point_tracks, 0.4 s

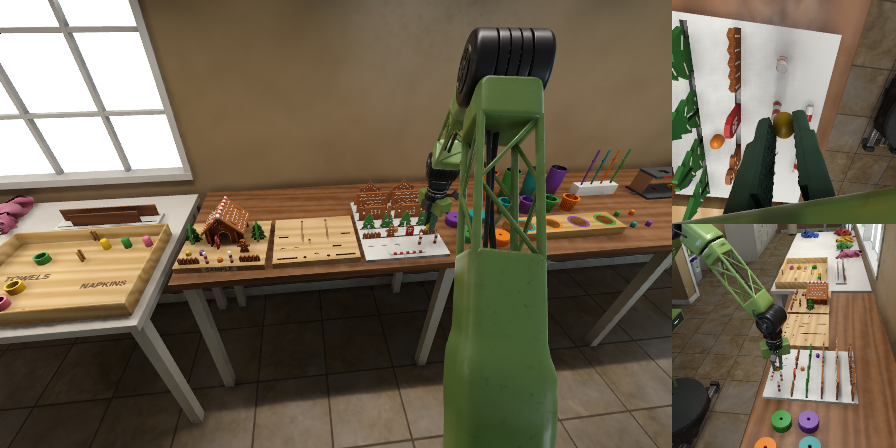R 335 14 1112, 0 80 60, 47 53 -71, 18. Base. Camera 757, 0 -80 -60
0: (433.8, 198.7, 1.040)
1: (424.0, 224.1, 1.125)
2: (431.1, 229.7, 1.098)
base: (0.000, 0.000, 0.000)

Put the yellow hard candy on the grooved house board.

0: (415.4, 183.7, 0.999)
1: (407.7, 211.7, 1.082)
2: (412.7, 216.2, 1.060)
